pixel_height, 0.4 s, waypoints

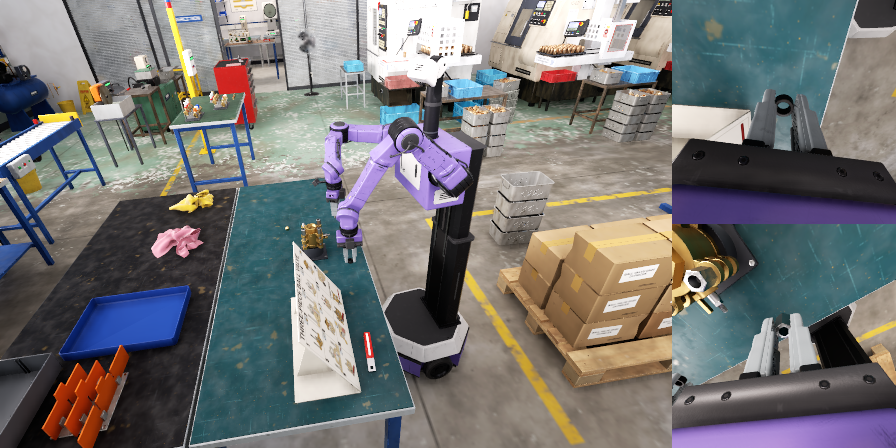R -49 823 1333, 0 100 0, 25 0 97, 16. L 5 881 1078, 0 100 0, 100 0 4, 21. Base. Camera 982, -3 55 83, 100 6 0

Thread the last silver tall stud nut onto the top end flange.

R315205219500432500484 L349257101500500500490 B500500500
